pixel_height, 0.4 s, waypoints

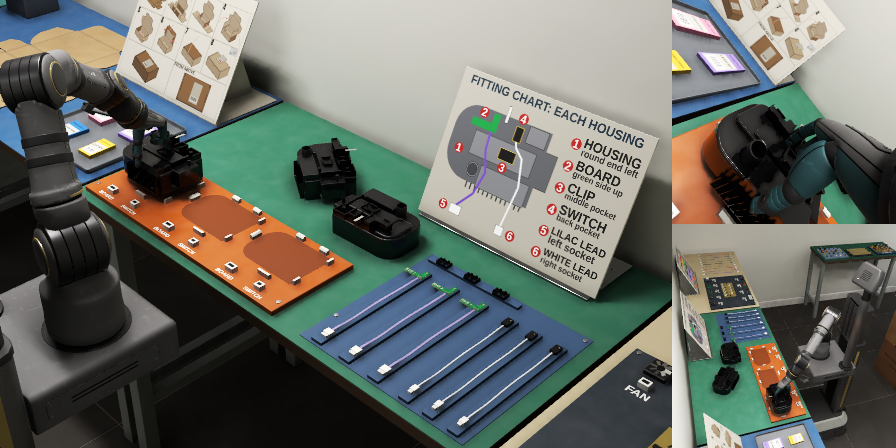R -384 992 1792, 0 100 0, 61 0 79, 50, tips 13 -4 104, 13 80 105, 5 38 53. Base. Camera 1079, -1 55 84, 100 1 0

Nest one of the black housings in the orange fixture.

R153154083500503498485t500522501i501476500m500500500 B500500500
